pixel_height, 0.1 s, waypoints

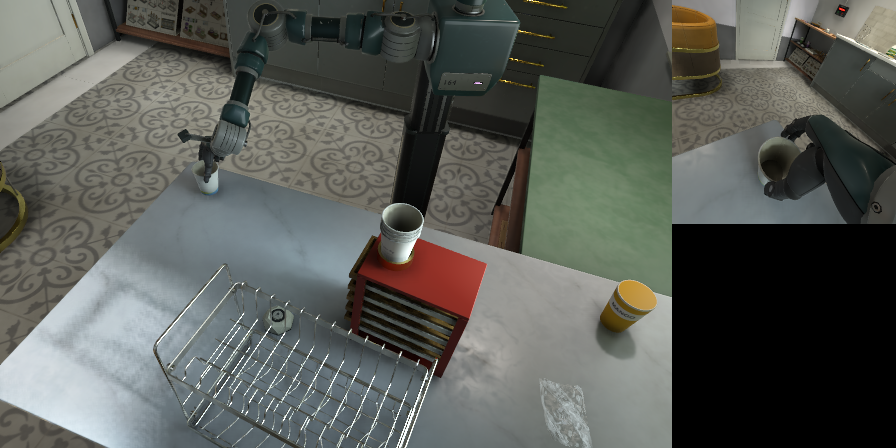R -335 862 1022, -31 95 -4, -27 -5 96, 73, tips 15 4 125, 23 92 126, 6 92 126, -10 41 66, -21 38 60. Base. Camera 947, 3 73 69, 100 -5 0

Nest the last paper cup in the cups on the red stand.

R204167085500500500491t499501500i500500500m500498500r500500499l500500499 B500500500
